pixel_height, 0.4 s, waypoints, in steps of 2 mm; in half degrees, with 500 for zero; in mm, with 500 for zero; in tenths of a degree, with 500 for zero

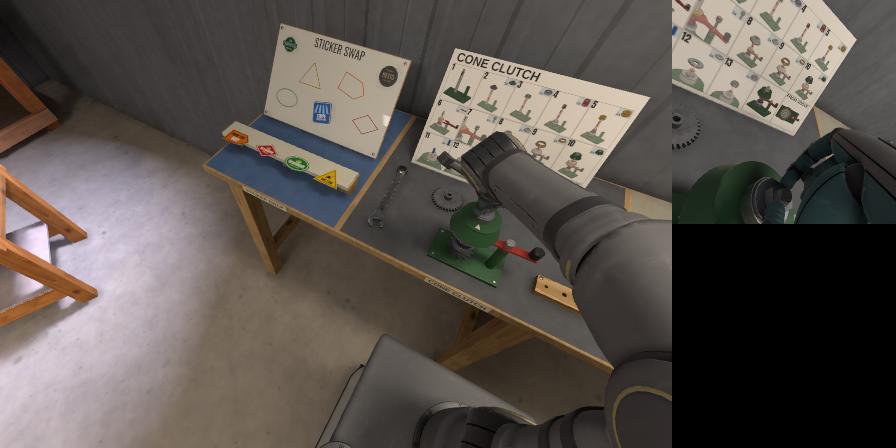R 294 468 341, 0 100 0, 89 0 46, 7, tips 15 25 90, 15 53 93, 6 37 53. Base. Camera 1459, 0 83 55, 100 0 0

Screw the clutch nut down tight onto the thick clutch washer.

R485212494500620499493t500506498i502491496m500500500 B500500500
